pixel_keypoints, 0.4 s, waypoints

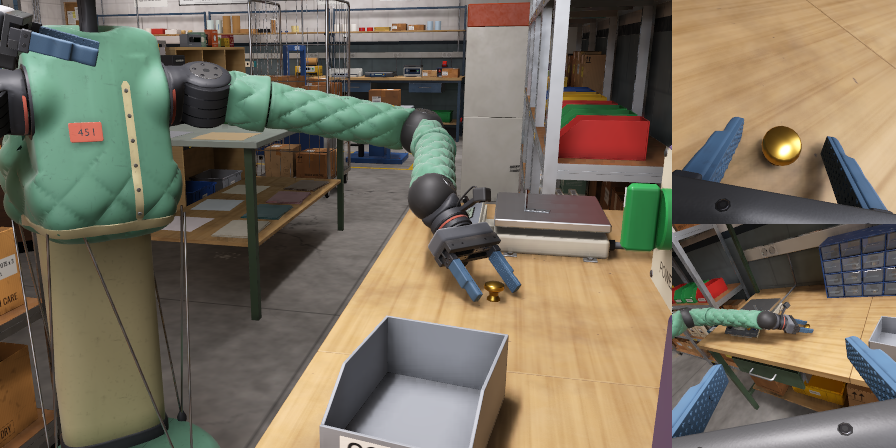R -316 -220 838, 91 18 38, 31 32 -89, 110. L 258 104 1075, 41 73 -54, -87 13 -48, 73. Camera 401, -1 -97 -26

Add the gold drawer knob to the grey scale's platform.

R151201500254235500252249500 L619513499642598508669589492
